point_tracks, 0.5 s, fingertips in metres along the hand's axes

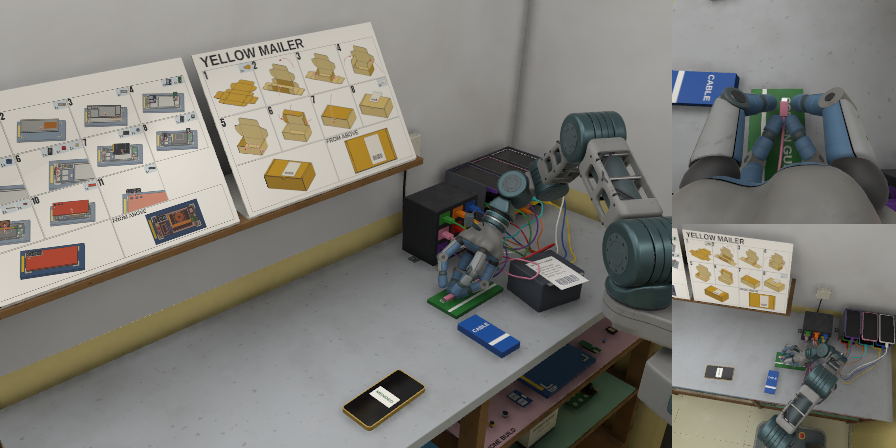R 264 142 1471, -54 84 -7, -7 3 100, 21, tips 0 -26 157, 26 0 157, 0 15 158, -15 0 158. Base. Camera 854, -1 -88 -47
0: (481.8, 241.3, 1.479)
1: (455.9, 287.3, 1.451)
2: (451.4, 286.2, 1.492)
3 thumb: (0.000, -0.026, 0.157)
4 index: (0.026, 0.000, 0.157)
5 middle: (0.000, 0.015, 0.158)
6 ring: (-0.015, 0.000, 0.158)
base: (0.000, 0.000, 0.000)

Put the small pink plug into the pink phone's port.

0: (481.1, 243.3, 1.481)
1: (455.7, 289.4, 1.449)
2: (450.4, 288.0, 1.497)
5 middle: (0.000, 0.023, 0.158)
6 ring: (-0.022, 0.000, 0.159)
